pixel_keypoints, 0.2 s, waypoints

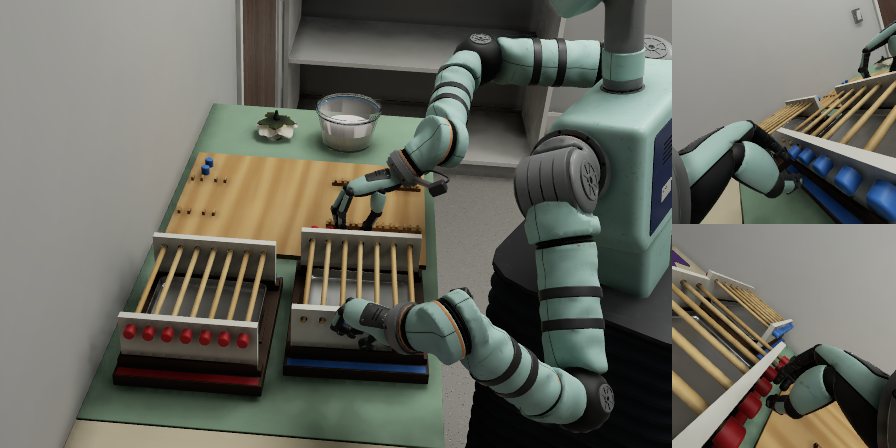R 27 9 1465, -27 89 36, -96 -22 -17, 14, tips 13 26 105, 19 52 105, 6 53 105. L 23 154 1236, -22 49 84, 87 48 -6, 11, tips 13 -23 104, 12 -55 105, 5 -36 62. Base. Camera 890, 4 -84 -54

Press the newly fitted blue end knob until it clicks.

R536409497527513497505506496i501500501m500500500 L537606504525669504506652504t500500500i500499500m500500500 B500500500
